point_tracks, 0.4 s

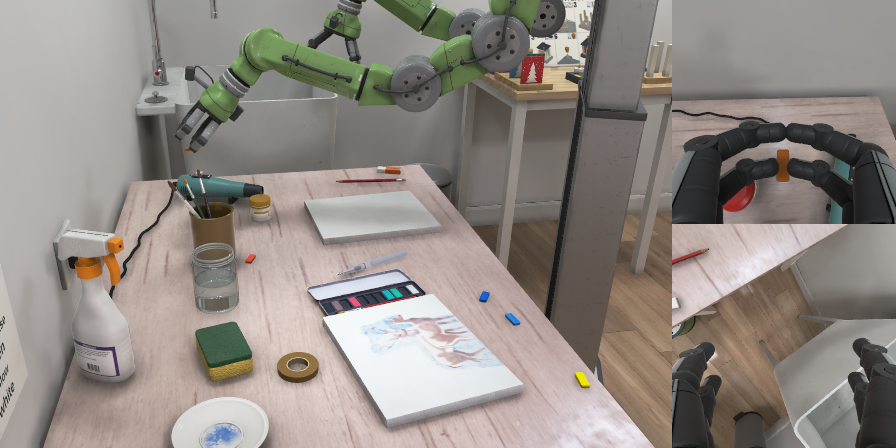R -18 -411 1709, -32 86 39, -89 -42 18, 126, tips 18 -74 147, 18 74 147, -18 74 147, -18 -74 147. L -315 -168 1338, -68 69 24, -11 -42 90, 0, tips 18 8 130, 18 -6 130, -18 -12 131, -18 11 131. Base. Camera 592, 0 -91 -42
0: (343.0, 22.0, 1.662)
1: (352.9, 77.2, 1.696)
2: (303.5, 56.5, 1.722)
3: (0.018, -0.074, 0.147)
4: (0.018, 0.074, 0.147)
5: (-0.018, 0.074, 0.147)
6: (-0.018, -0.074, 0.147)
10: (219.6, 98.6, 1.309)
11: (183.0, 140.0, 1.347)
12: (181.9, 143.0, 1.329)
13: (0.018, 0.008, 0.130)
14: (0.018, -0.006, 0.130)
15: (-0.018, -0.012, 0.131)
16: (-0.018, 0.011, 0.131)
base: (0.000, 0.000, 0.000)

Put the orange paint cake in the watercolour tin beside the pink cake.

0: (343.2, 21.9, 1.661)
1: (353.1, 77.2, 1.696)
2: (303.7, 56.4, 1.721)
10: (247.2, 96.3, 1.271)
11: (207.4, 142.8, 1.279)
12: (210.8, 145.7, 1.264)
13: (0.018, 0.007, 0.130)
14: (0.018, -0.004, 0.129)
15: (-0.018, -0.007, 0.129)
16: (-0.018, 0.006, 0.129)
